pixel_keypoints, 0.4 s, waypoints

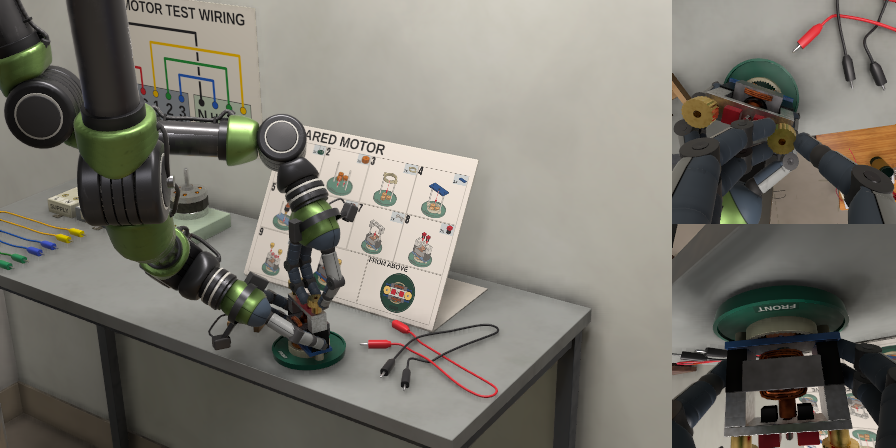R -50 163 1684, 75 39 53, -42 -34 84, 83, tips 0 -51 145, 12 49 146, -12 50 146. L -29 107 1626, 2 92 40, 63 29 -72, 16, tips 0 17 145, 12 -16 147, -12 -16 146. Base. Camera 855, -4 -92 -39

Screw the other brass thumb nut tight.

R407614500479672504457637496t500531497i500475498m500475498 L475495500476609502481600497t500490497i500508498m500508497 B500500500
